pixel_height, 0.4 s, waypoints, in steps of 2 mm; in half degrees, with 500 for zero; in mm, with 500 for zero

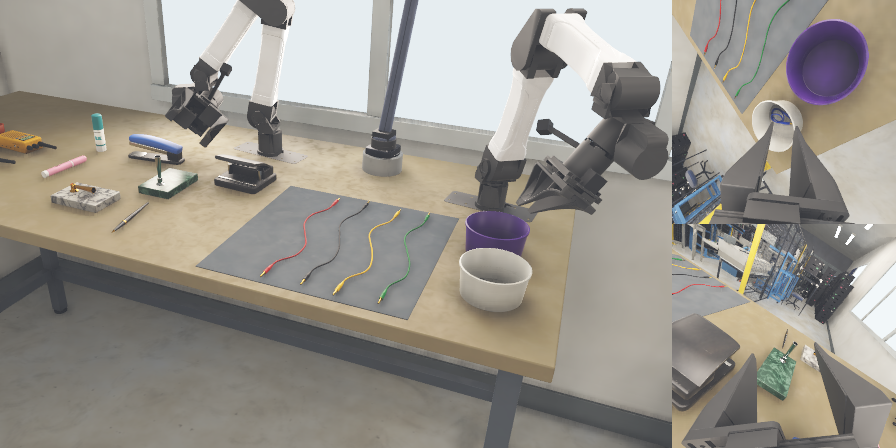R -310 453 1404, -14 13 -98, -77 -64 3, 75. L 345 450 970, -55 84 -3, 82 54 16, 27. Camera 1433, 1 46 89, 100 -3 0

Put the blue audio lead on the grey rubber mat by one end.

L513213486472555480496
